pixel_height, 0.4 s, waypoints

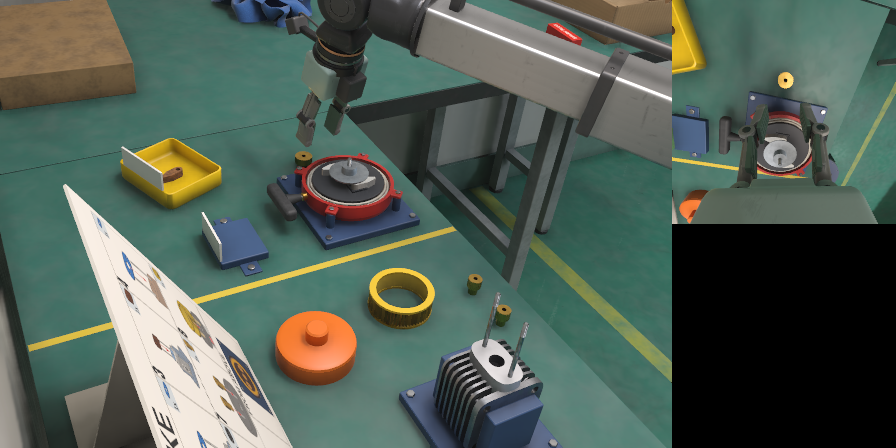R 11 557 933, -14 97 20, 76 -2 65, 41. Base. Camera 643, 4 62 79, 100 -6 0

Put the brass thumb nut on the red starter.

R303139046478492483500 B500500500
